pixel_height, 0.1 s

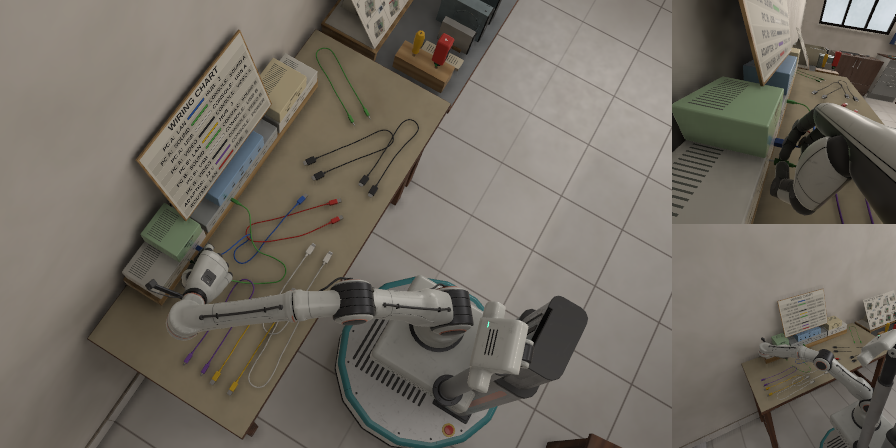R -290 1911 540, -32 89 34, 61 -8 79, 0, tips 26 52 154, 29 77 157, 9 64 89, -14 61 79, -31 60 72. Base. Camera 1973, 5 94 33, 100 -6 0

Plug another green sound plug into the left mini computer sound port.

R193262062504501500500t504526486i503476484m500500501r500500499l501500500 B500500500
